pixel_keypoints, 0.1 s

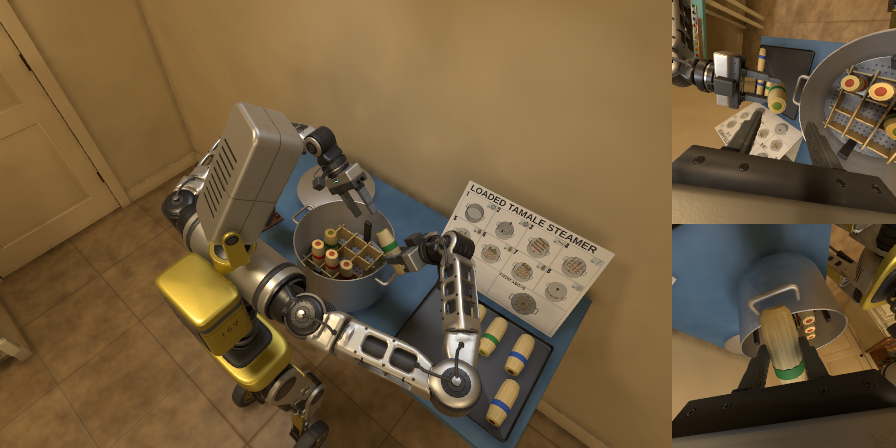R 158 81 1027, -48 14 86, -72 49 -49, 41. L 74 -35 1018, 54 80 25, -53 9 85, 60. Base. Camera 1109, -2 -64 -77

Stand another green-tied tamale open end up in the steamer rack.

R584523502558518498546536503 L505419494521480493539474493 B500500500
